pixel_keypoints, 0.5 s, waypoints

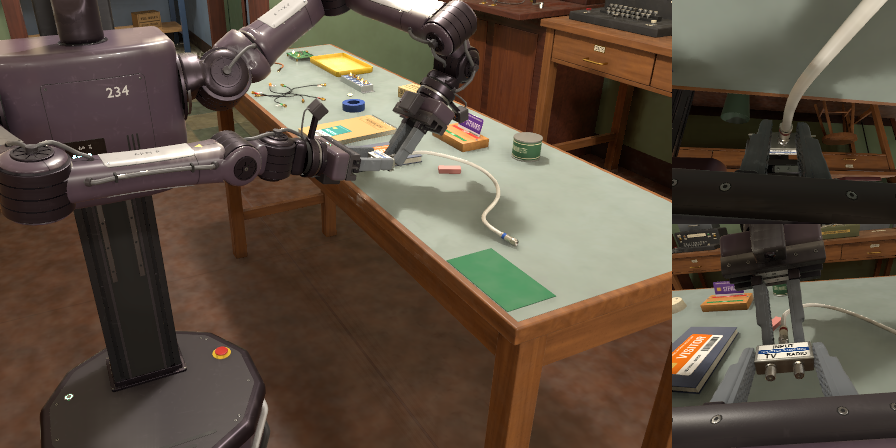R 74 -120 1141, 86 -4 52, 49 40 -78, 54. L 109 -126 1160, -55 84 3, 49 35 -80, 23. Camera 1312, -2 -88 -47

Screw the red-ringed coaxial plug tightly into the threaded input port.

R482399500530392496548410503 L610339470563412506552386493
